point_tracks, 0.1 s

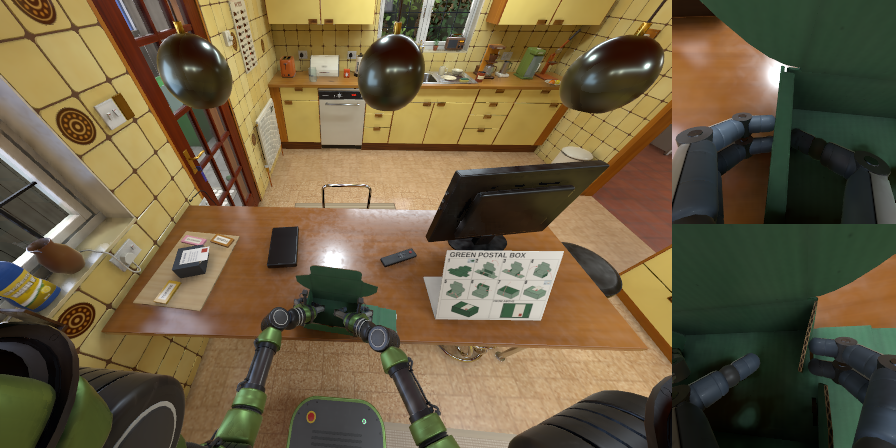R 66 339 893, -3 0 100, 99 11 3, 46, tips 0 -32 129, 12 31 131, -12 31 131. L -105 330 939, 9 3 100, 99 10 -9, 10, tips 0 12 128, 12 -15 131, -12 -15 130. Base. Camera 927, 0 -68 -74
0: (355.4, 321.4, 0.773)
1: (343.4, 307.3, 0.891)
2: (359.8, 309.0, 0.894)
3: (0.000, -0.032, 0.129)
4: (0.012, 0.031, 0.131)
5: (-0.012, 0.031, 0.131)
10: (303.3, 312.3, 0.819)
11: (313.5, 302.2, 0.937)
12: (306.5, 301.2, 0.940)
13: (0.000, 0.012, 0.128)
14: (0.012, -0.015, 0.131)
15: (-0.012, -0.015, 0.130)
base: (0.000, 0.000, 0.000)

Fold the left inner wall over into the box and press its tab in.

0: (362.8, 319.2, 0.756)
1: (349.7, 306.9, 0.875)
2: (366.6, 308.8, 0.877)
3: (0.000, -0.033, 0.129)
5: (-0.012, 0.031, 0.130)
10: (303.1, 315.1, 0.823)
11: (313.6, 303.5, 0.940)
12: (306.7, 302.5, 0.943)
13: (0.000, 0.011, 0.127)
14: (0.012, -0.014, 0.131)
15: (-0.012, -0.014, 0.130)
